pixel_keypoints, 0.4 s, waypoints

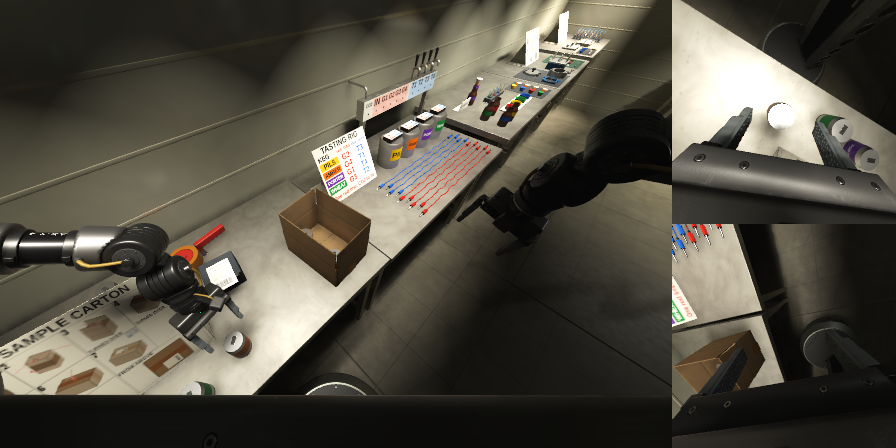R 369 25 570, -16 49 86, 66 70 -28, 110. L -287 272 573, 27 78 56, -49 62 -62, 85. Base. Head 0 50. Camera 785, 0 -64 -77

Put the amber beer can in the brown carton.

R684474498622486501666543497 L360643497381701527400637528 B500500500 E499500
